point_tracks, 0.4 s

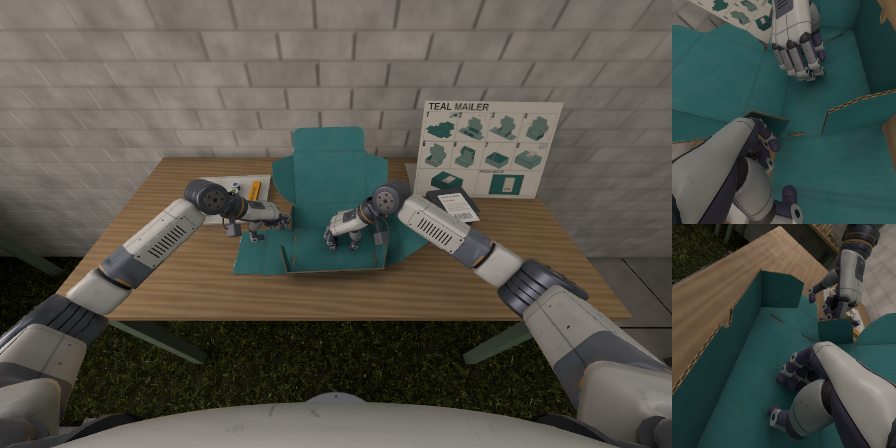R 20 65 691, 0 64 77, -99 -9 8, 28, tips 15 24 124, 21 67 125, 4 68 125, -12 70 121, -28 72 109. L -185 32 703, 0 64 77, -84 42 -35, 29, tips 16 -17 107, 16 -78 107, 6 -44 74, -10 -40 66, -21 -39 59. Base. Head 0 50. Camera 1366, 0 -65 -76
0: (343.2, 218.2, 0.599)
1: (350.5, 246.4, 0.689)
2: (333.7, 244.7, 0.693)
3: (0.015, 0.024, 0.124)
4: (0.021, 0.067, 0.125)
5: (0.004, 0.068, 0.125)
6: (-0.012, 0.070, 0.121)
7: (-0.028, 0.072, 0.109)
10: (262.0, 205.1, 0.611)
11: (263.7, 237.5, 0.695)
12: (279.4, 230.2, 0.712)
13: (0.016, -0.017, 0.107)
14: (0.016, -0.078, 0.107)
15: (0.006, -0.044, 0.074)
16: (-0.010, -0.040, 0.066)
17: (-0.021, -0.039, 0.059)
base: (0.000, 0.000, 0.000)
head: (0.001, 0.871)

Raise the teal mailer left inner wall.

0: (343.5, 221.5, 0.609)
1: (347.9, 248.7, 0.700)
2: (336.7, 247.6, 0.702)
3: (0.016, 0.034, 0.123)
4: (0.021, 0.065, 0.125)
10: (231.9, 210.7, 0.587)
11: (238.7, 240.5, 0.678)
12: (256.2, 236.5, 0.685)
13: (0.016, -0.016, 0.107)
17: (-0.021, -0.040, 0.059)
